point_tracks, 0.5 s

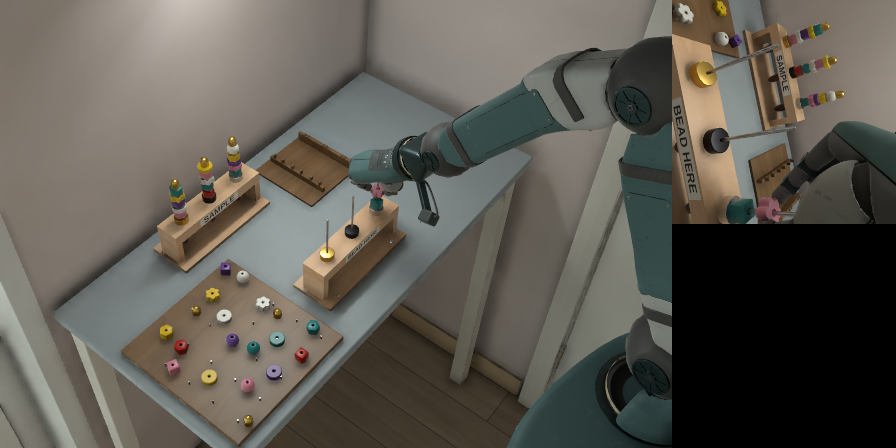R 67 -59 1350, 12 26 96, -96 -23 19, 9, tips 15 29 125, 15 63 126, 7 43 71. Base. Camera 1090, 2 -67 -74
0: (370.1, 162.3, 1.236)
1: (385.1, 188.8, 1.348)
2: (367.6, 184.9, 1.353)
3: (0.015, 0.029, 0.125)
4: (0.015, 0.063, 0.126)
5: (0.007, 0.043, 0.071)
base: (0.000, 0.000, 0.000)

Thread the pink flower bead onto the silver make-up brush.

0: (369.8, 170.3, 1.246)
1: (386.7, 196.1, 1.358)
2: (365.1, 191.2, 1.364)
3: (0.015, 0.023, 0.125)
4: (0.015, 0.069, 0.126)
5: (0.007, 0.043, 0.072)
